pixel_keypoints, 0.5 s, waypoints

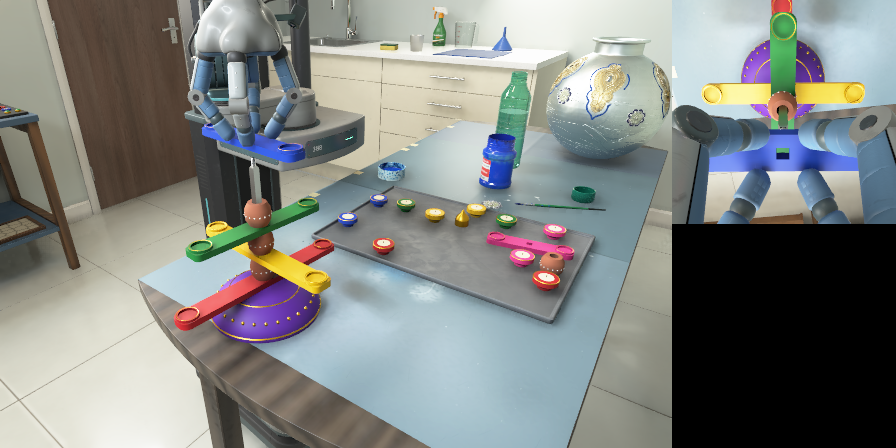R -116 -129 621, 1 90 44, 4 44 -90, 38, tips 0 -29 156, 29 0 156, 0 29 156, -29 0 156. Base. Camera 458, -1 -89 -45

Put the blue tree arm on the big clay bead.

R409264533419392519415407542t500518492i471500485m500472485r528500486 B500500499
